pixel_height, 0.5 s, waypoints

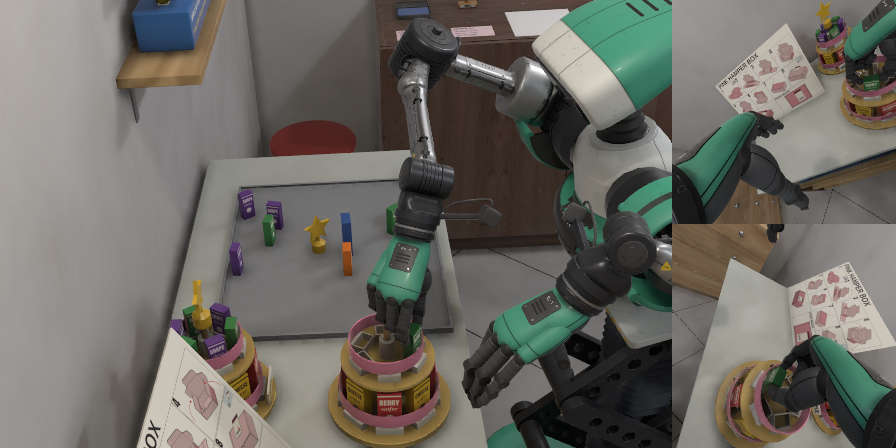R 58 839 937, 0 100 3, -44 2 -90, 12, tips 20 28 125, 18 67 125, 7 44 74, -10 41 66, -21 39 60. L 178 749 740, 0 100 0, 99 0 14, 96, tips 15 12 123, 21 -106 124, 4 -106 125, -13 -107 122, -28 -104 102. Base. Camera 1009, -3 57 82, 100 6 0

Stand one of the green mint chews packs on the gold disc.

R408332161500500500488t500505499i500495499m500500500l500500500 L518376260 B500500500
